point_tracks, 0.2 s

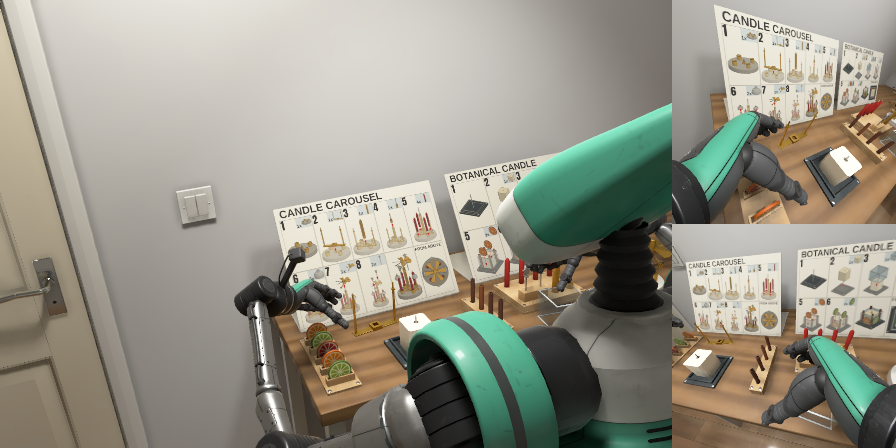R 445 106 1183, -58 80 15, -21 -33 92, 95, tips 15 -8 124, 21 101 126, 4 102 126, -12 102 122, -28 101 104. L 7 179 1172, 82 49 30, 14 34 -93, 96, tips 15 12 123, 21 -106 124, 4 -106 125, -13 -107 122, -28 -104 102. Base. Camera 1561, -9 -93 -35
0: (582.6, 227.9, 1.164)
1: (561.5, 285.0, 1.130)
2: (531.0, 262.3, 1.236)
3: (0.015, -0.008, 0.124)
4: (0.021, 0.101, 0.126)
5: (0.004, 0.102, 0.126)
6: (-0.012, 0.102, 0.122)
7: (-0.028, 0.101, 0.104)
10: (290.1, 282.3, 1.136)
11: (342.5, 322.6, 1.119)
12: (334.4, 295.8, 1.226)
13: (0.015, 0.012, 0.123)
14: (0.021, -0.106, 0.124)
15: (0.004, -0.106, 0.125)
16: (-0.013, -0.107, 0.122)
17: (-0.028, -0.104, 0.102)
base: (0.000, 0.000, 0.000)

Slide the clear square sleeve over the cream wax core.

0: (605.1, 232.1, 1.192)
1: (581.6, 285.4, 1.155)
2: (550.9, 263.1, 1.261)
3: (0.015, -0.008, 0.125)
5: (0.004, 0.103, 0.126)
10: (290.1, 282.4, 1.136)
11: (342.5, 322.7, 1.119)
12: (334.4, 295.9, 1.227)
base: (0.000, 0.000, -0.001)
